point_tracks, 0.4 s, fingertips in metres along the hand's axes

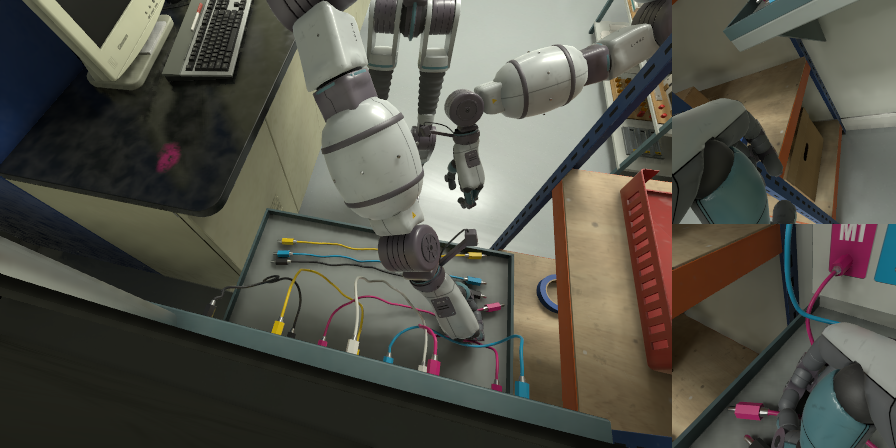R 292 186 702, 60 18 78, 13 94 -32, 0, tips 24 49 134, 28 66 136, 9 54 82. L 352 -84 961, 7 46 88, -34 -82 46, 16, tips 24 -32 133, 25 -84 135, 9 -54 93. Base. Camera 1539, -7 -46 -88
0: (454.7, 312.2, 0.609)
1: (471.4, 306.0, 0.705)
2: (473.9, 315.6, 0.699)
3 thumb: (0.024, 0.049, 0.134)
4 index: (0.028, 0.066, 0.136)
5 middle: (0.009, 0.054, 0.082)
10: (467.5, 169.0, 0.855)
11: (452.8, 189.2, 0.970)
12: (459.1, 198.9, 0.953)
13 thumb: (0.024, -0.032, 0.133)
14 index: (0.025, -0.084, 0.135)
15 middle: (0.009, -0.054, 0.093)
base: (0.000, 0.000, 0.000)

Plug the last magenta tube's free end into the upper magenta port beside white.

0: (456.3, 310.7, 0.596)
1: (473.0, 304.5, 0.693)
2: (475.6, 314.3, 0.686)
3 thumb: (0.026, 0.062, 0.126)
4 index: (0.030, 0.053, 0.128)
5 middle: (0.009, 0.056, 0.077)
10: (467.5, 168.8, 0.856)
11: (452.7, 188.9, 0.971)
12: (459.1, 198.8, 0.954)
15 middle: (0.009, -0.054, 0.094)
